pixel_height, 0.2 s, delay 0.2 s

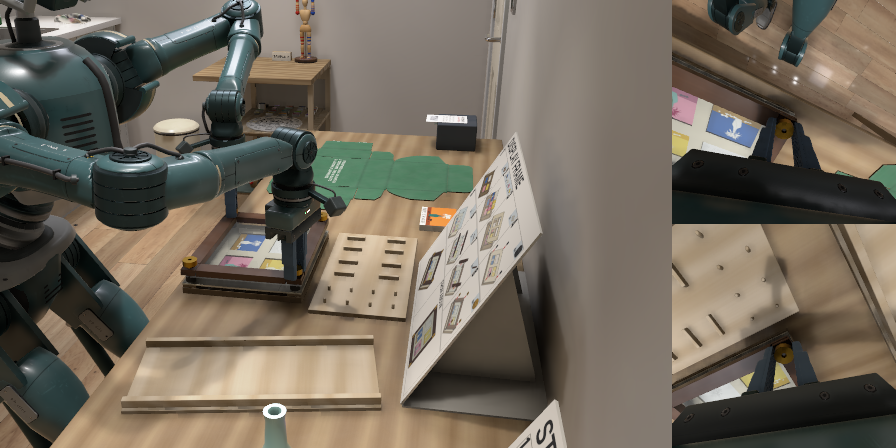R -68 529 1026, -1 100 0, -40 0 -92, 24. L -210 528 1287, 0 100 0, -6 0 100, 23. Base. Camera 588, 0 40 92, 100 0 0

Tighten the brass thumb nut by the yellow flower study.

R294267059500545500488 L231207060500545500489 B500500500
